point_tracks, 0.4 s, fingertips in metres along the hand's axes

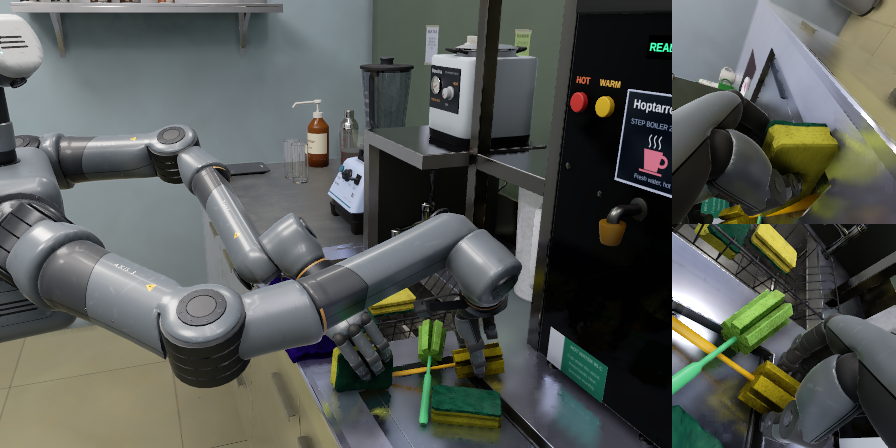R 214 205 922, 21 93 32, 0 -32 95, 33, tips 17 19 124, 25 69 125, 6 69 125, -13 40 65. L 43 212 897, 49 81 32, -31 -18 93, 11, tips 17 -33 123, 25 -60 124, 6 -62 124, -13 -57 121. Camera 519, 0 -95 -32
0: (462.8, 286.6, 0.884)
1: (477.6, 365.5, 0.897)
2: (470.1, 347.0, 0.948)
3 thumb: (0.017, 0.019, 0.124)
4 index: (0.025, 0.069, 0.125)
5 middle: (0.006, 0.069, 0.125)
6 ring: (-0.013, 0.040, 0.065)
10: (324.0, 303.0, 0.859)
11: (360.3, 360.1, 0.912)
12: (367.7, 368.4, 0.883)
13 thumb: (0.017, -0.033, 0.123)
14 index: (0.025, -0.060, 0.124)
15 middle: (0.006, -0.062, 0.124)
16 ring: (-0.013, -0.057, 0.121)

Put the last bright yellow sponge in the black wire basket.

0: (462.9, 286.6, 0.885)
1: (477.4, 364.8, 0.899)
2: (470.3, 347.6, 0.946)
3 thumb: (0.017, 0.022, 0.123)
4 index: (0.025, 0.067, 0.125)
5 middle: (0.006, 0.068, 0.125)
10: (322.9, 301.7, 0.858)
11: (359.3, 361.1, 0.906)
12: (364.0, 366.5, 0.888)
13 thumb: (0.017, -0.040, 0.121)
14 index: (0.025, -0.056, 0.123)
15 middle: (0.006, -0.060, 0.124)
16 ring: (-0.014, -0.057, 0.121)
